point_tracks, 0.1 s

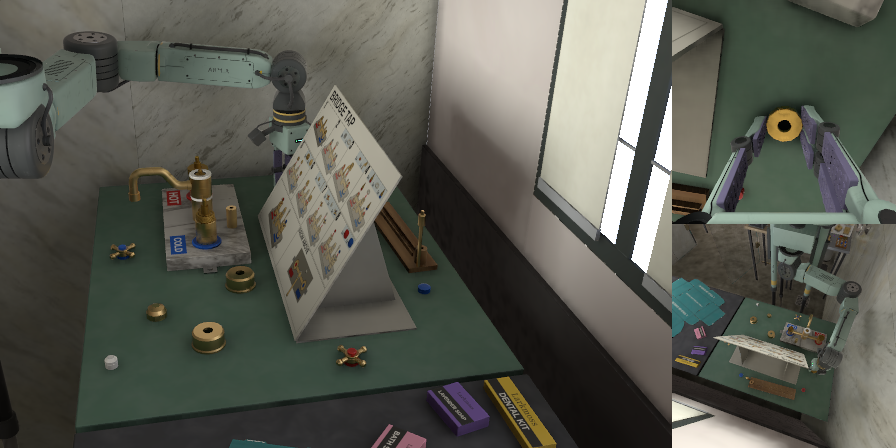R -94 -72 1592, -2 88 47, -49 -42 76, 39. Base. Camera 1456, 2 -89 -46
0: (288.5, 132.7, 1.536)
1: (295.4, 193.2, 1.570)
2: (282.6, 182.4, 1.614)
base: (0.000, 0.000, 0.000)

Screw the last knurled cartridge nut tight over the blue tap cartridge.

0: (288.5, 130.8, 1.534)
1: (294.4, 190.5, 1.571)
2: (283.6, 181.4, 1.609)
